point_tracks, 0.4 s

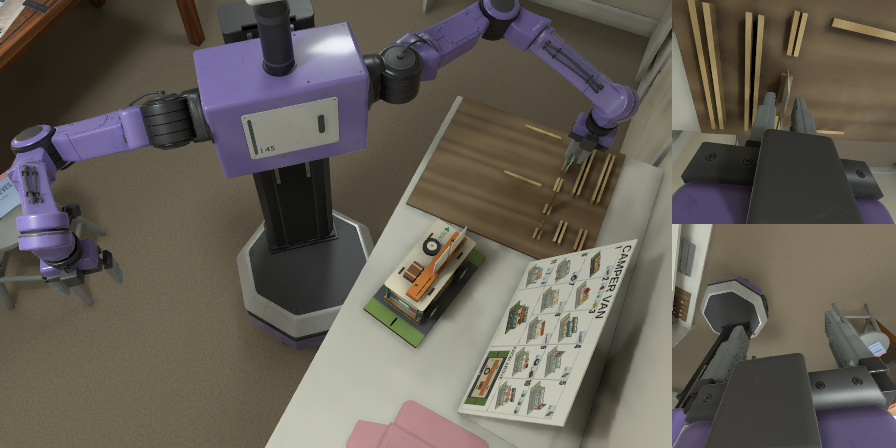R -488 115 1176, 3 49 87, -97 22 -10, 94. L 608 -176 1496, -8 45 89, -88 -45 15, 22. Base. Camera 1298, -3 -49 -87
0: (65.3, 253.7, 1.072)
1: (119.6, 274.0, 1.181)
2: (61.9, 287.2, 1.170)
10: (596.8, 125.5, 1.389)
11: (566.6, 150.0, 1.499)
12: (582.4, 157.2, 1.492)
base: (0.000, 0.000, 0.000)

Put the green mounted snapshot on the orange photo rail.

0: (65.2, 253.8, 1.072)
1: (119.5, 274.1, 1.181)
2: (61.9, 287.3, 1.170)
10: (596.7, 125.5, 1.389)
11: (569.8, 151.6, 1.498)
12: (579.0, 155.7, 1.494)
